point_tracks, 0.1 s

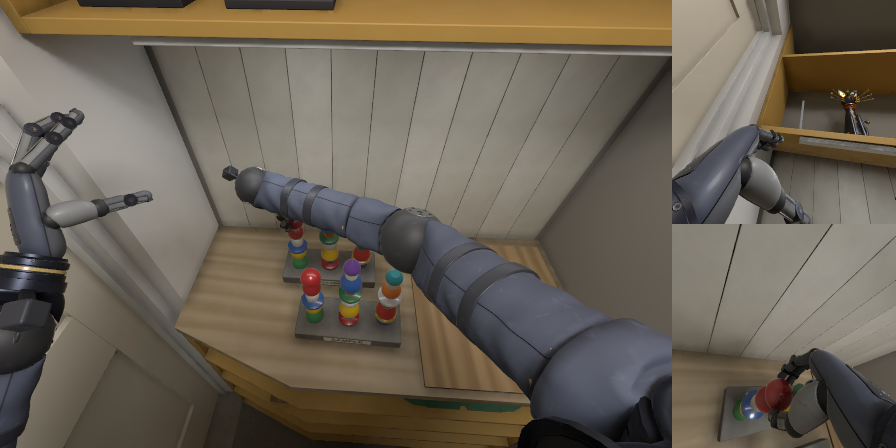R -106 -9 783, 0 68 74, 58 -60 55, 40, tips 15 19 124, 24 74 125, 6 73 125, -10 42 56, -22 42 51. L -293 -82 393, 49 -62 62, 48 78 40, 96, tips 15 12 123, 21 -106 124, 4 -106 125, -13 -107 122, -28 -104 102. Camera 787, 0 -68 -73
0: (288.7, 183.7, 0.694)
1: (286.0, 226.8, 0.766)
2: (301.3, 212.8, 0.799)
3: (0.015, 0.019, 0.124)
4: (0.024, 0.074, 0.125)
5: (0.006, 0.073, 0.125)
6: (-0.010, 0.042, 0.056)
7: (-0.022, 0.042, 0.051)
10: (0.0, 215.4, 0.319)
11: (141.3, 196.1, 0.417)
12: (71.2, 118.3, 0.370)
13: (0.015, 0.012, 0.123)
14: (0.021, -0.106, 0.124)
15: (0.004, -0.106, 0.125)
16: (-0.013, -0.107, 0.122)
17: (-0.028, -0.104, 0.102)

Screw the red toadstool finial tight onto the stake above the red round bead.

0: (288.6, 183.3, 0.696)
1: (288.8, 225.4, 0.770)
2: (298.7, 213.9, 0.798)
3: (0.015, 0.021, 0.124)
6: (-0.010, 0.043, 0.056)
10: (0.1, 215.0, 0.320)
11: (141.1, 195.9, 0.418)
12: (71.2, 118.3, 0.371)
